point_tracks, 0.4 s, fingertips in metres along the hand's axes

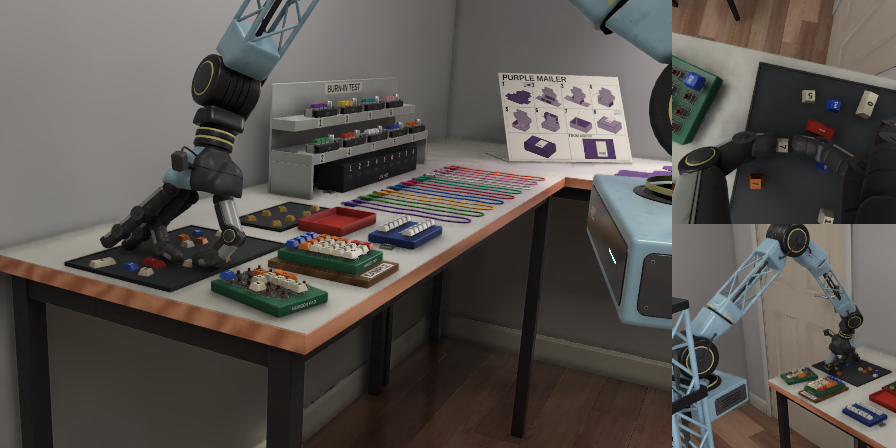R -224 59 1122, -20 97 -11, -93 -15 33, 17, tips 0 -21 157, 30 123 159, 0 20 160, -30 126 156. Camera 340, 4 -97 -24
0: (203.2, 184.6, 1.134)
1: (196.7, 264.1, 1.115)
2: (175.2, 259.9, 1.128)
3 thumb: (0.000, -0.021, 0.157)
4 index: (0.030, 0.123, 0.159)
5 middle: (0.000, 0.020, 0.160)
6 ring: (-0.030, 0.126, 0.156)

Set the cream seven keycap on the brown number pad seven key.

0: (202.5, 186.2, 1.136)
1: (194.2, 265.1, 1.118)
2: (178.0, 262.2, 1.127)
3 thumb: (0.000, -0.017, 0.158)
4 index: (0.030, 0.125, 0.157)
5 middle: (0.000, 0.015, 0.160)
6 ring: (-0.030, 0.124, 0.157)
